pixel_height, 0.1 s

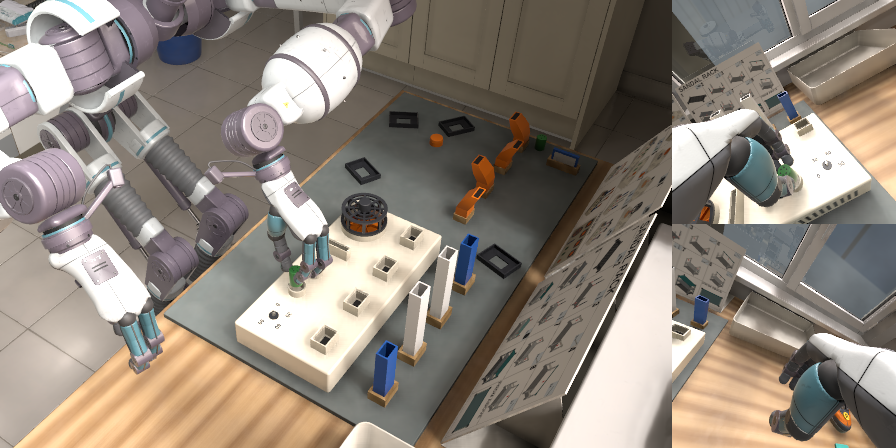R -279 841 665, -1 100 0, 67 0 -75, 45, tips 22 26 153, 30 90 155, 6 91 155. L -60 945 911, -6 99 -9, -83 0 56, 14, tips 22 -40 153, 34 -75 154, 9 -74 155. Base. Camera 1077, 1 68 73, 100 -1 0

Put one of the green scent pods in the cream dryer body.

R131339236500500500501t500500500i500500500 L294268128500500500486t501486496i499506498m500508497 B500500500
